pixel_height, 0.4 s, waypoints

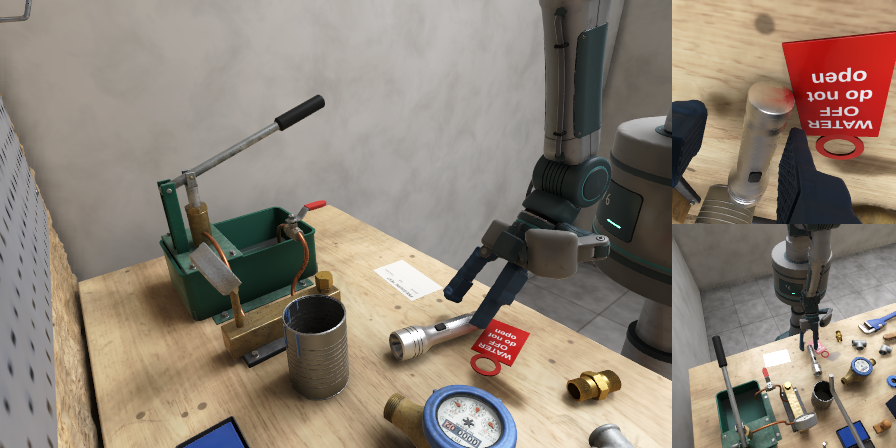R 200 402 490, -53 82 -23, 40 1 -92, 53. Camera 440, -2 43 90, 100 5 0

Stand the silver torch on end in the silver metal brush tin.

R472324023500500500485
